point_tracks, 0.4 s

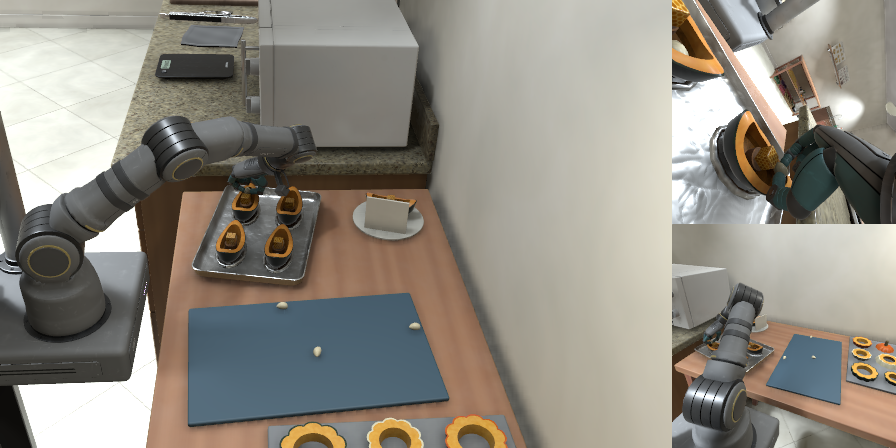R -197 -71 1550, -9 56 83, -97 -24 6, 3, tips 14 26 90, 15 48 92, 6 37 59. Base. Camera 1746, 5 -82 -58
0: (244.9, 156.6, 1.451)
1: (251.0, 192.3, 1.549)
2: (240.9, 189.7, 1.551)
3: (0.014, 0.026, 0.090)
4: (0.015, 0.048, 0.092)
5: (0.006, 0.037, 0.059)
base: (0.000, 0.000, 0.000)

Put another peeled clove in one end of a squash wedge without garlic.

0: (244.9, 158.5, 1.454)
1: (250.3, 193.9, 1.552)
2: (241.5, 191.7, 1.553)
3: (0.014, 0.028, 0.089)
4: (0.015, 0.046, 0.091)
